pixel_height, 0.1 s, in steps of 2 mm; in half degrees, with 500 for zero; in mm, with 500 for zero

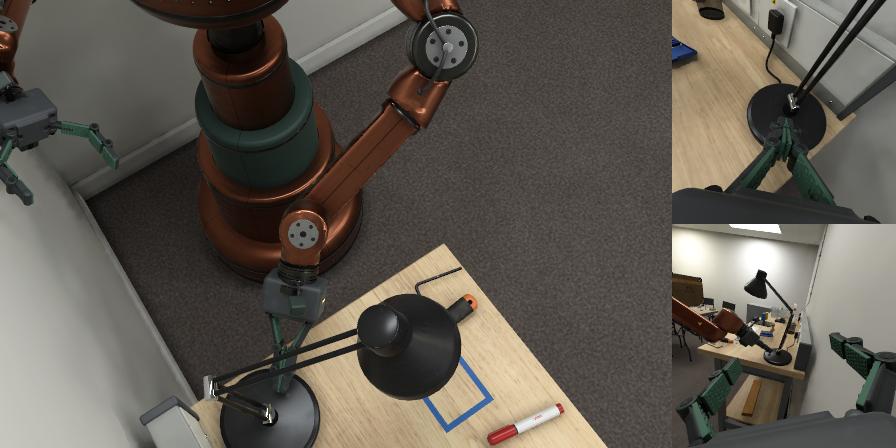R -456 963 535, 67 7 -74, -65 -42 -63, 138. L -151 1183 272, -19 63 -75, -97 0 24, 0. Camera 2136, -5 90 42, 100 5 0

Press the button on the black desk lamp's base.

R074180587 L281380473500500500501
